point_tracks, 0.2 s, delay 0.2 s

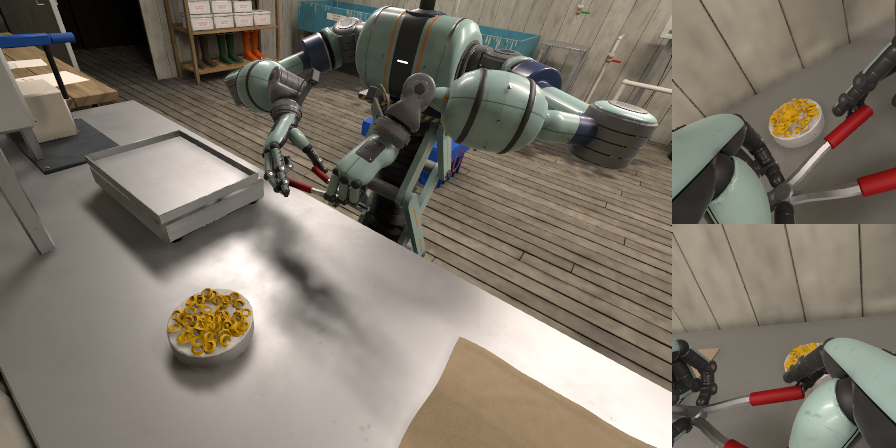R -63 -91 676, 52 85 9, -64 46 -61, 91, tips 15 -6 124, 23 105 125, 6 96 126, -10 41 66. L 14 -40 634, -19 69 69, 66 -43 61, 6, tips 17 -32 106, 18 -61 107, 6 -45 63, -10 -43 56. Camera 532, 8 -79 -61
0: (270.6, 124.2, 0.665)
1: (322.0, 167.0, 0.710)
2: (282.6, 188.4, 0.642)
3: (0.015, -0.006, 0.124)
4: (0.023, 0.105, 0.125)
5: (0.006, 0.096, 0.126)
6: (-0.010, 0.041, 0.066)
10: (358.3, 146.7, 0.551)
11: (347.3, 198.9, 0.642)
12: (338.1, 204.4, 0.626)
13: (0.017, -0.032, 0.106)
14: (0.018, -0.061, 0.107)
15: (0.006, -0.045, 0.063)
16: (-0.010, -0.043, 0.056)

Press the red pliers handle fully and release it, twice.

0: (270.7, 124.2, 0.665)
1: (322.8, 166.7, 0.712)
2: (281.8, 189.0, 0.641)
3: (0.015, -0.008, 0.124)
4: (0.023, 0.106, 0.124)
5: (0.006, 0.101, 0.125)
10: (358.4, 146.5, 0.551)
11: (346.2, 199.2, 0.640)
12: (339.2, 203.4, 0.628)
13: (0.018, -0.041, 0.102)
14: (0.020, -0.051, 0.101)
16: (-0.010, -0.042, 0.056)
